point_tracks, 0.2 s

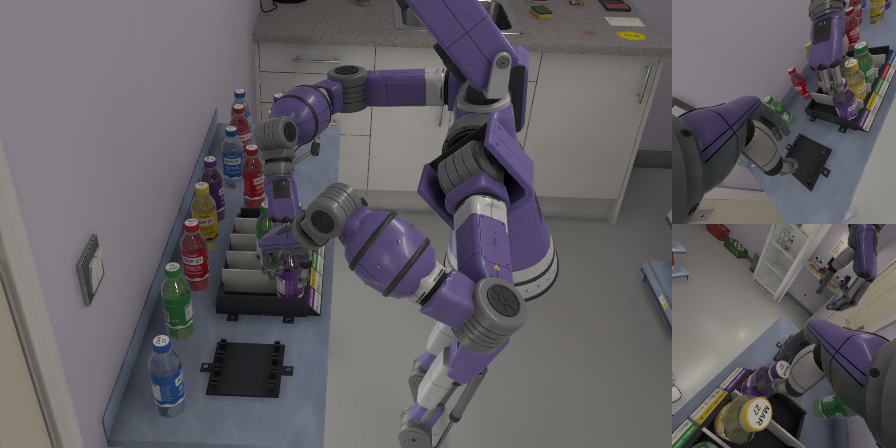R -96 36 1518, -2 82 57, 15 56 -81, 28, tips 15 26 125, 24 68 125, 7 68 125, -10 44 55. L -88 94 1315, -3 81 58, 83 34 -44, 39, tips 15 -20 125, 24 -74 126, 6 -74 125, -10 -40 66. Base. Camera 1082, 3 -82 -58
0: (287.8, 191.3, 1.450)
1: (287.4, 233.9, 1.537)
2: (289.6, 247.3, 1.499)
3: (0.015, 0.026, 0.125)
4: (0.024, 0.068, 0.125)
5: (0.007, 0.068, 0.125)
6: (-0.010, 0.044, 0.055)
10: (285.6, 221.1, 1.245)
11: (299.5, 281.9, 1.302)
12: (273.1, 269.6, 1.328)
13: (0.015, -0.020, 0.125)
14: (0.024, -0.074, 0.126)
15: (0.006, -0.074, 0.125)
16: (-0.010, -0.040, 0.066)
base: (0.000, 0.000, 0.000)

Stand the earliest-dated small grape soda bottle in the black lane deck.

0: (287.9, 191.6, 1.450)
1: (287.3, 233.0, 1.541)
2: (289.9, 248.8, 1.496)
3: (0.015, 0.020, 0.125)
4: (0.024, 0.074, 0.125)
5: (0.007, 0.074, 0.125)
6: (-0.010, 0.043, 0.057)
10: (285.6, 220.9, 1.245)
11: (299.6, 281.8, 1.302)
12: (273.0, 269.4, 1.328)
15: (0.006, -0.075, 0.125)
